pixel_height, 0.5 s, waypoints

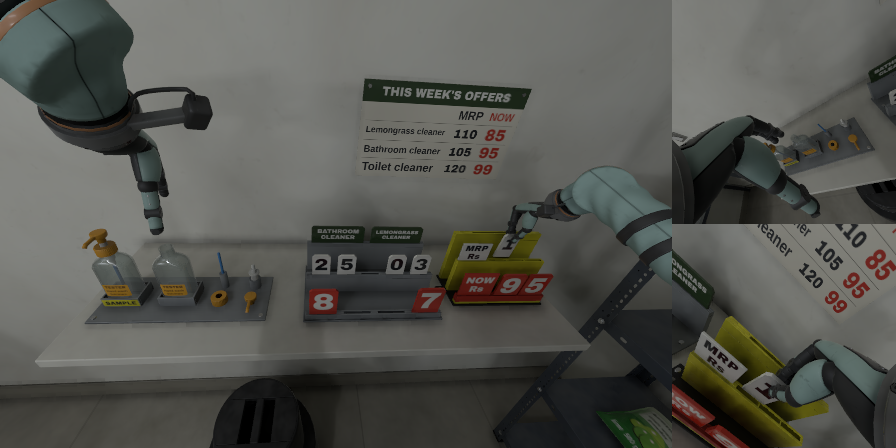R 442 333 518, -7 100 3, -4 -3 100, 1, tips 12 31 105, 18 43 106, 3 45 105. L -214 167 291, 0 100 0, 46 0 -89, 81, tips 13 10 103, 18 -89 104, 3 -90 105. Base. Camera 505, 3 53 85, 100 -6 0

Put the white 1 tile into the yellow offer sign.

R508238163493512503499t502513496i499493497m500497498 L157205338500500500500 B500500500
